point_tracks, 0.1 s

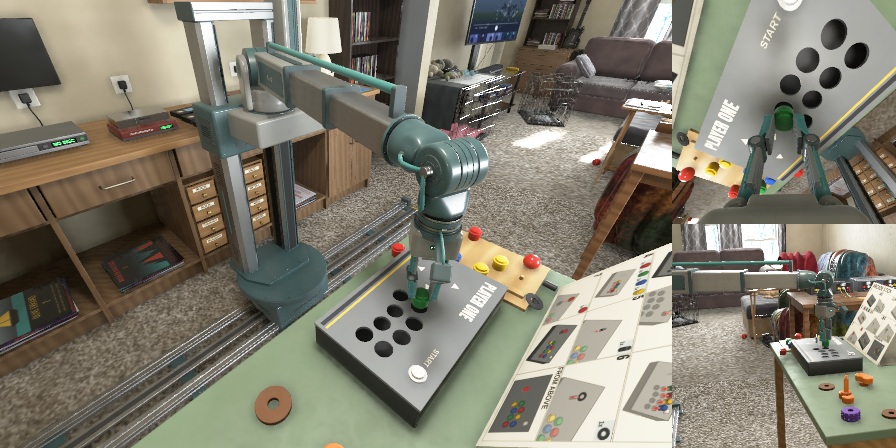R 151 111 559, -1 82 57, -99 -8 11, 24. Base. Camera 513, 1 -82 -57
0: (434.7, 230.9, 0.490)
1: (434.9, 288.3, 0.556)
2: (409.2, 285.7, 0.561)
base: (0.000, 0.000, 0.000)

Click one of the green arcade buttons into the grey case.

0: (432.7, 240.1, 0.499)
1: (429.8, 295.2, 0.566)
2: (411.3, 293.3, 0.569)
